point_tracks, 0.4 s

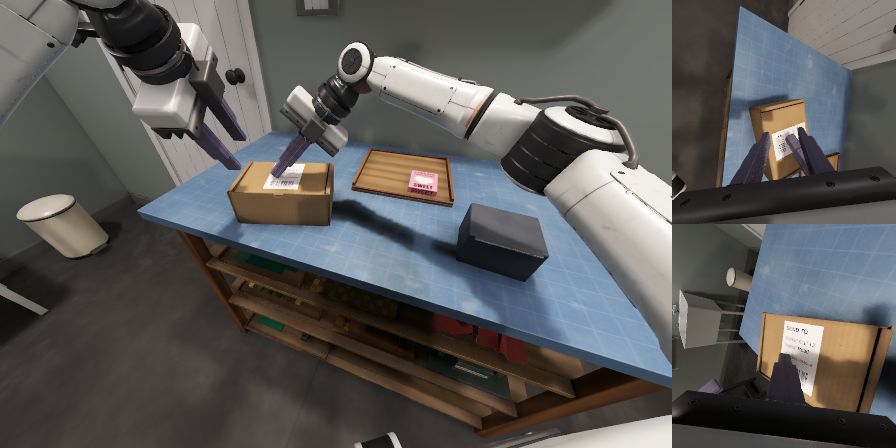R -132 -121 509, -67 53 52, 74 53 41, 0. L -185 -137 410, 4 26 97, 5 -97 25, 50. Base. Head -13 41. Camera 353, 0 -75 -66
0: (308.9, 130.2, 0.446)
1: (273.0, 166.8, 0.504)
2: (280.5, 172.3, 0.513)
10: (190.7, 95.4, 0.294)
11: (237.0, 131.8, 0.419)
12: (230.6, 165.5, 0.401)
base: (0.000, 0.000, 0.000)
head: (-0.219, 0.721)

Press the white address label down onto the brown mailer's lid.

0: (308.2, 134.2, 0.447)
1: (272.4, 170.2, 0.506)
2: (279.9, 175.7, 0.514)
10: (191.0, 95.5, 0.295)
11: (237.1, 131.8, 0.419)
12: (230.7, 165.5, 0.402)
